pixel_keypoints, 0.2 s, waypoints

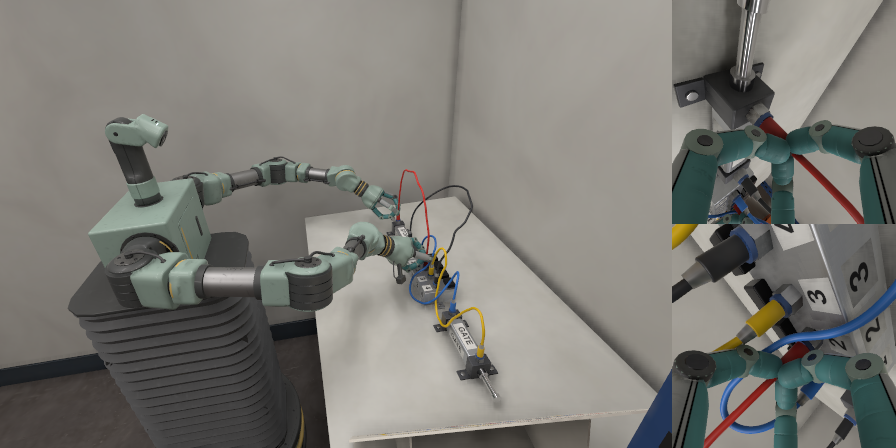R 270 105 1052, 84 27 48, -48 -5 87, 1, tips 0 -11 133, 3 2 128, -9 7 134. L 231 -38 1310, 83 56 3, 48 -74 47, 1, tips 0 11 134, 3 -2 128, -9 -7 135. Base. Camera 718, -9 -87 -49

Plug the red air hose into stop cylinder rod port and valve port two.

R559535497591550502588549494t500513491i493495494m517489485 L534454498562480497560483501t500486490i492505493m517512484 B500500500
